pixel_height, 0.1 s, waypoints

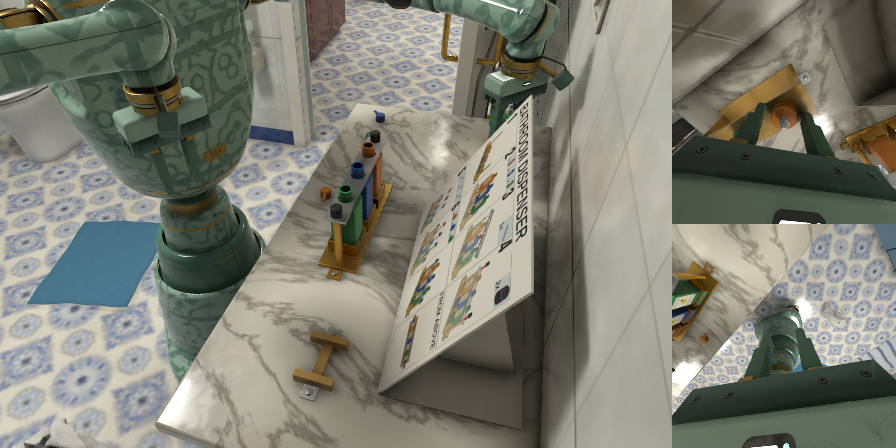R -246 417 583, 0 100 0, -78 0 -63, 33. L 311 511 836, 1 100 0, -90 1 -44, 50. Base. Camera 638, -3 66 75, 100 4 0

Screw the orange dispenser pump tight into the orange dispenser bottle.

R180177222 L506129128500500501451 B499500500
